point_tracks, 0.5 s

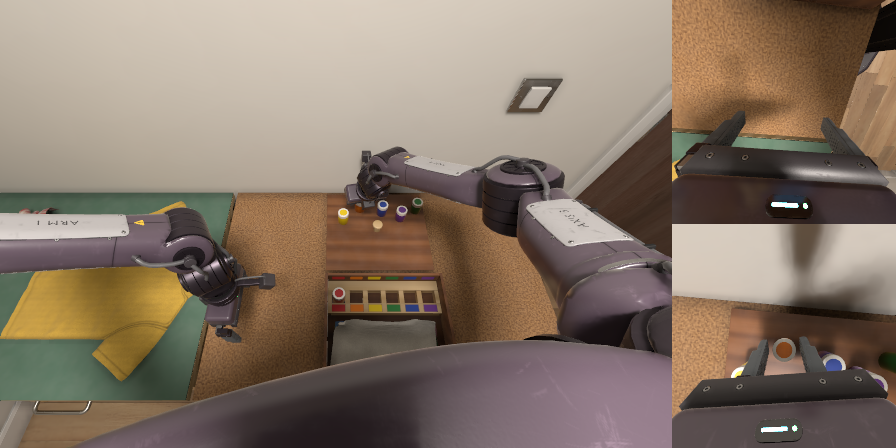R 74 -72 933, -8 15 99, 98 -15 10, 44. L -209 187 667, 0 54 84, 0 84 -54, 110. Base. Camera 799, 0 -54 -84
0: (366.6, 189.2, 0.815)
1: (349.1, 200.8, 0.929)
2: (369.7, 197.8, 0.936)
10: (222.0, 289.1, 0.566)
11: (233.8, 340.2, 0.632)
12: (244.0, 280.9, 0.702)
base: (0.000, 0.000, 0.000)

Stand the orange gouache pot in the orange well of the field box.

0: (366.2, 191.2, 0.823)
1: (349.0, 202.4, 0.938)
2: (369.3, 199.4, 0.944)
10: (222.0, 289.1, 0.566)
11: (233.8, 340.3, 0.631)
12: (244.0, 281.0, 0.702)
